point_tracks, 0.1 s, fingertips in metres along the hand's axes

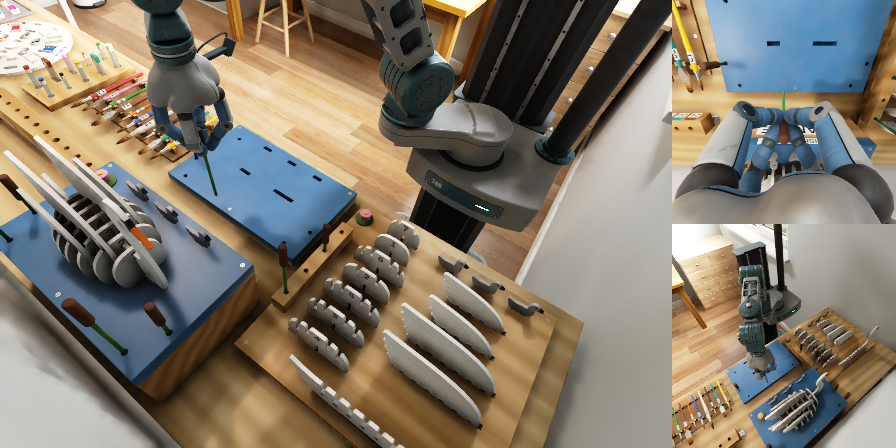R -235 -142 653, -6 60 80, 15 80 -59, 8, tips 0 -14 156, 13 0 157, 0 13 157, -13 0 156. Base. Camera 1491, 7 -60 -80
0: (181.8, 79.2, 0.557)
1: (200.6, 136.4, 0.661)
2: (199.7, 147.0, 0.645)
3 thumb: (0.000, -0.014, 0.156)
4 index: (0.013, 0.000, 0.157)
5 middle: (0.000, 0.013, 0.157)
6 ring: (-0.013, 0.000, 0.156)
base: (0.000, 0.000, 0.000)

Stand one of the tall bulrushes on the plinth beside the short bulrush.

0: (160.3, 66.2, 0.580)
1: (181.1, 124.6, 0.682)
2: (180.1, 131.8, 0.670)
3 thumb: (0.000, -0.006, 0.153)
4 index: (0.001, 0.000, 0.149)
5 middle: (0.000, -0.001, 0.149)
6 ring: (-0.002, 0.000, 0.149)
